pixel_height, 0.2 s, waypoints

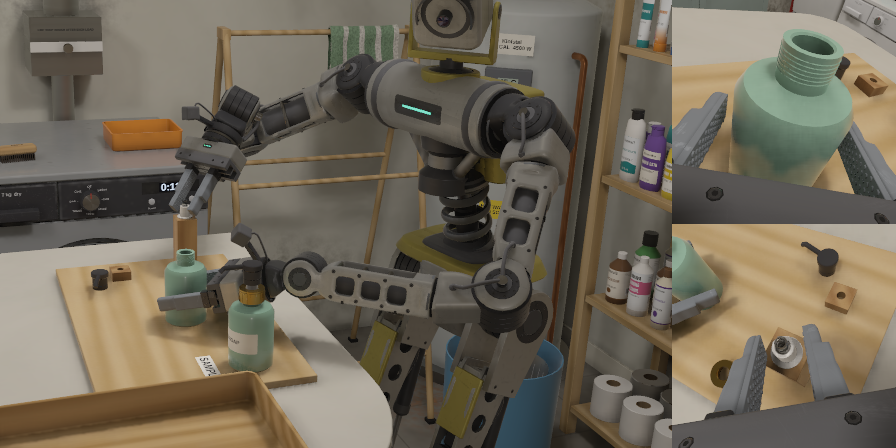R -233 516 1595, -38 70 -60, -85 0 53, 30. L -219 597 1406, -95 26 19, 20 0 98, 85. Base. Camera 653, 1 32 95, 100 -4 0

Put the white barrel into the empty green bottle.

R184204137500500500480 L176291056500500500472 B500500500
